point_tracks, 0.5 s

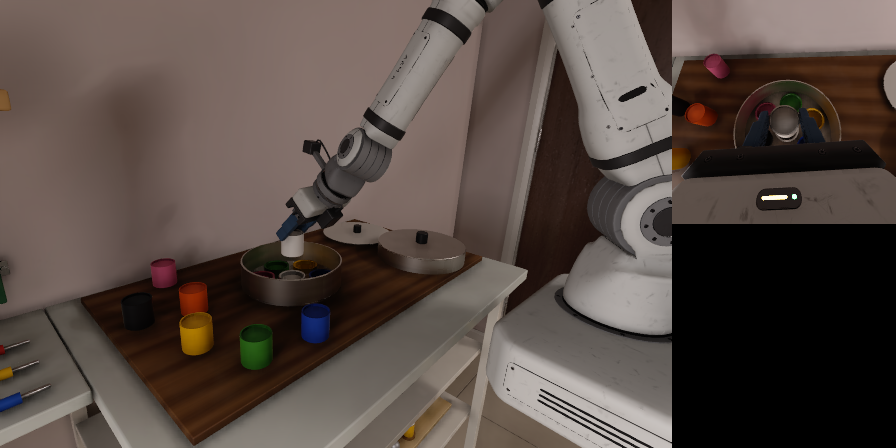R -84 13 729, -58 54 61, 61 -21 76, 43. Camera 357, 4 -95 -30
0: (326.5, 193.0, 0.656)
1: (280.2, 233.2, 0.705)
2: (302.7, 226.0, 0.753)

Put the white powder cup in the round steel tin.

0: (325.9, 206.2, 0.663)
1: (282.0, 244.4, 0.716)
2: (300.8, 237.8, 0.757)
